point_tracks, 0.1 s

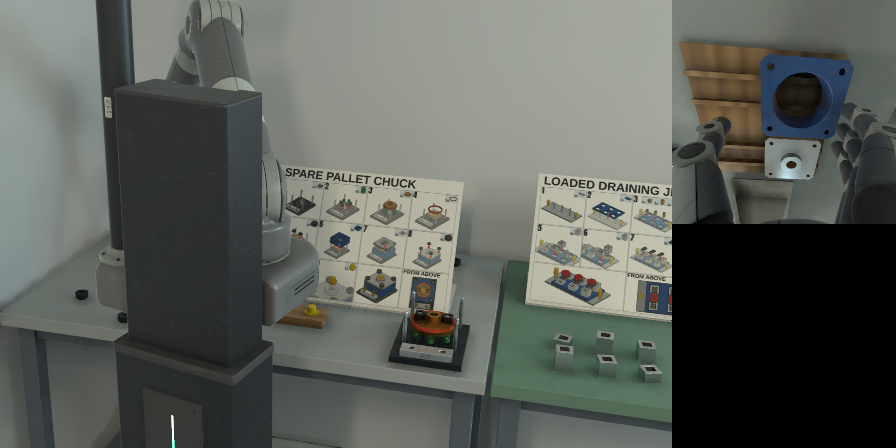R -379 -18 2113, -2 94 34, 20 -33 92, 146, tips 0 -86 176, 30 84 178, 0 84 178, -30 83 178. Base. Camera 1575, 3 -94 -34
0: (175.6, 167.6, 2.072)
1: (164.5, 226.9, 2.036)
2: (189.8, 204.9, 2.189)
3: (0.000, -0.086, 0.176)
4: (0.030, 0.084, 0.178)
5: (0.000, 0.084, 0.178)
6: (-0.030, 0.083, 0.178)
base: (0.000, 0.000, 0.000)

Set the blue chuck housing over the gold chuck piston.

0: (170.4, 168.6, 2.099)
1: (159.2, 227.3, 2.065)
2: (185.1, 204.8, 2.217)
3: (0.000, -0.086, 0.175)
4: (0.030, 0.083, 0.178)
5: (0.000, 0.083, 0.178)
